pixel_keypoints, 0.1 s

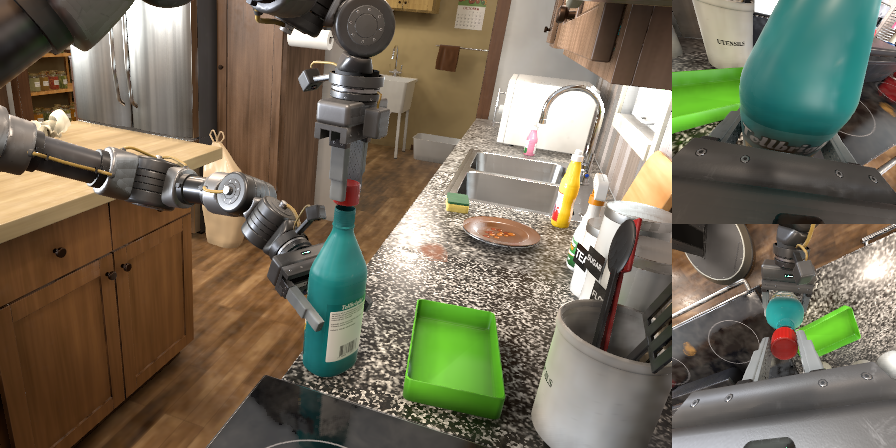R 14 -50 696, -8 92 37, 50 -29 82, 35. L 8 130 760, 58 63 -51, -75 19 -63, 87. Camera 500, 8 -92 -37

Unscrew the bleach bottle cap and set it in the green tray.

R519306498506441518513437478 L461548499479643504527614496
